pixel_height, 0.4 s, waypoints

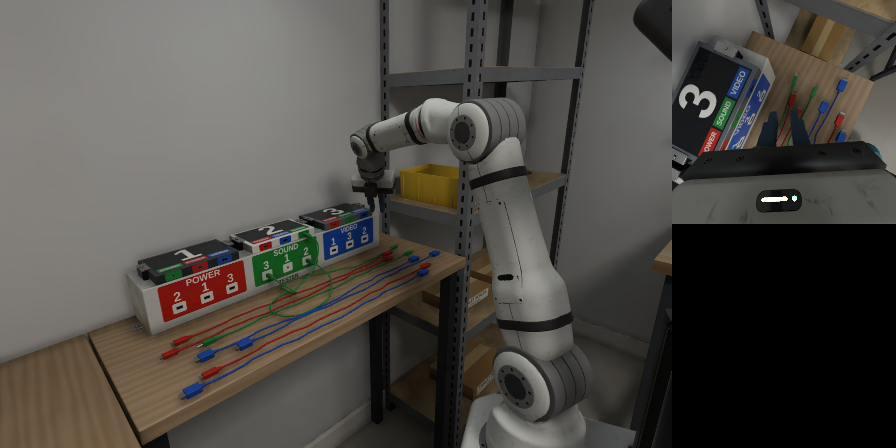R 104 315 1092, 14 88 45, 94 2 -33, 18. Camera 481, -1 31 95, 100 5 0

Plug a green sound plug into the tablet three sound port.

R394215116505533501500
